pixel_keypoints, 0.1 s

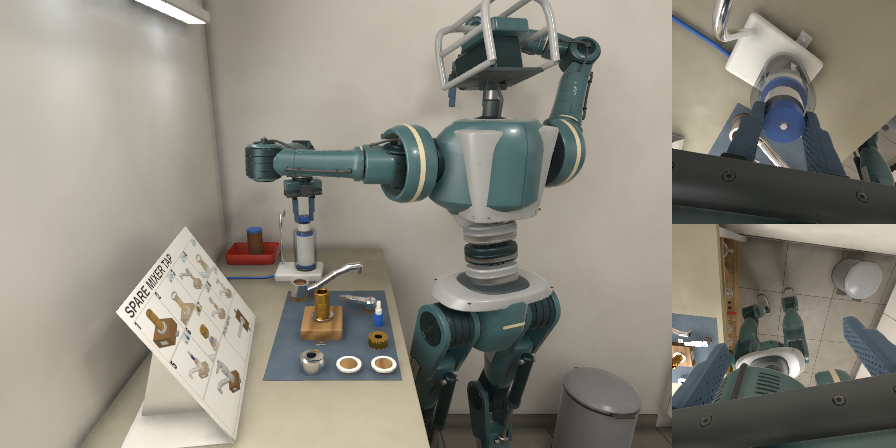R 412 -376 1295, 2 95 30, 95 -11 30, 110. L -100 -20 1314, 2 95 30, 94 -11 31, 37. Base. Camera 570, -2 -95 -30

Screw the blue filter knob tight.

R634256500 L466433500475488493461489507 B500500500
